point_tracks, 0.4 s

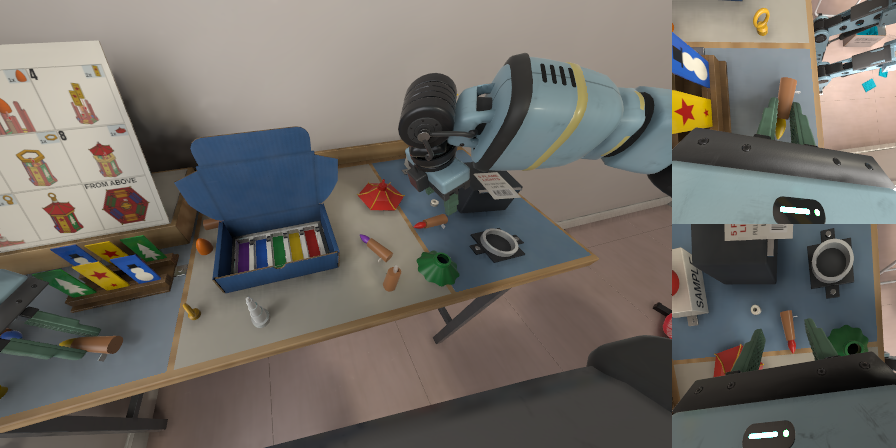R 216 -53 464, 44 47 76, 34 70 -63, 56. L -368 170 322, 57 56 60, -1 74 -67, 18. Base. Camera 394, 0 -67 -74
0: (433.2, 156.8, 0.372)
1: (428.3, 186.2, 0.488)
2: (451.5, 209.4, 0.440)
10: (-55.9, 315.4, 0.250)
11: (68.5, 356.4, 0.309)
12: (89.3, 327.3, 0.335)
base: (0.000, 0.000, 0.000)

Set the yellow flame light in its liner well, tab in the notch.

0: (433.3, 156.8, 0.372)
1: (428.4, 186.2, 0.488)
2: (451.5, 209.4, 0.440)
10: (-64.4, 280.7, 0.213)
11: (94.7, 313.2, 0.293)
12: (101.8, 290.7, 0.315)
